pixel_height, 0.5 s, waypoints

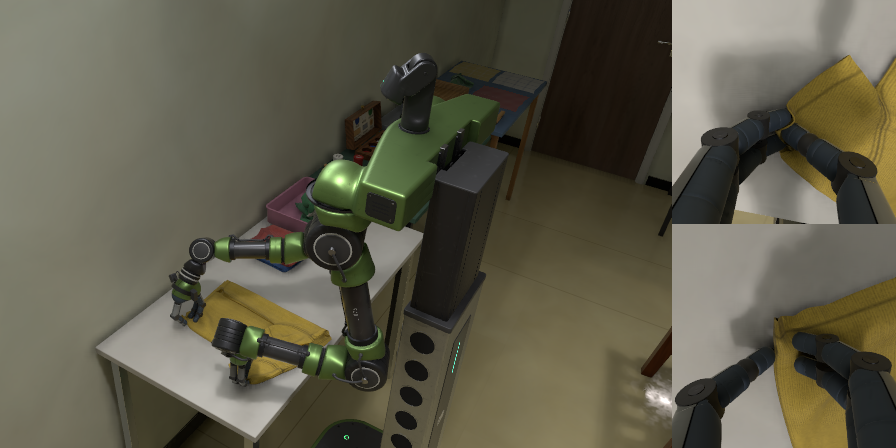R -348 1309 1400, 1 100 0, 67 0 74, 15, tips 0 -16 145, 12 15 146, -12 16 146. L -156 1311 1178, 0 100 0, 31 0 95, 0, tips 0 6 145, 12 -3 147, -12 -4 147. Base. Camera 1328, 4 55 83, 100 -8 0

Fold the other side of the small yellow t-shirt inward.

R189316022500497500511t500493500i500505500m500506501 L242378016500500501500t500478487i500519490m500519490 B499500500
